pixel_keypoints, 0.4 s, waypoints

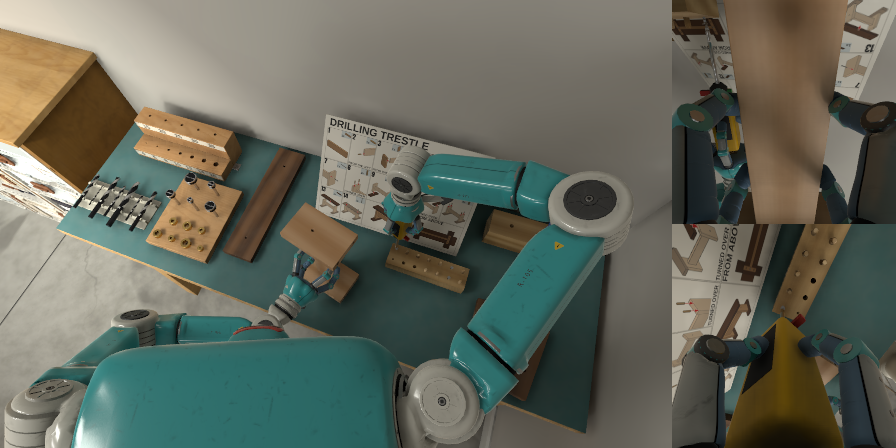R 149 -4 904, 7 44 90, -71 65 -27, 34, tips 0 -25 122, 24 0 122, 0 23 122, -24 0 122. L -28 85 947, 58 -75 32, -53 -5 85, 79, tips 0 47 123, 45 0 122, 0 -45 122, -48 0 122. Base. Camera 1025, -7 -44 -90

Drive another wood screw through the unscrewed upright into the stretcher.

R568459506569490503557506507t500540468i452502452m500452449r548502451 L457610499479548493496553506t500460487i441492461m507560462r553495474 B500500500
